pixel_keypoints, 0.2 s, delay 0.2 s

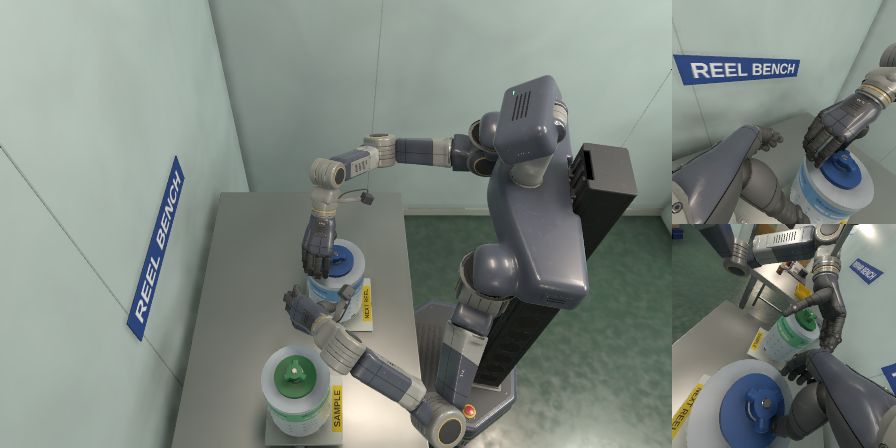R -25 96 1228, 0 60 80, -17 78 -60, 59, tips 12 13 125, 21 86 126, 4 87 125, -13 87 122, -27 89 109. L -40 174 1124, 24 -10 97, 94 27 -20, 96, tips 15 14 122, 21 -107 123, 4 -108 124, -12 -107 121, -28 -104 103. Base. Camera 1311, 0 -61 -79

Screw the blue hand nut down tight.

R491503510494525511488565508t501493500m500500500r500500500 L467631499t500501500i500500500m500500500r500500500l500498499 B500500500
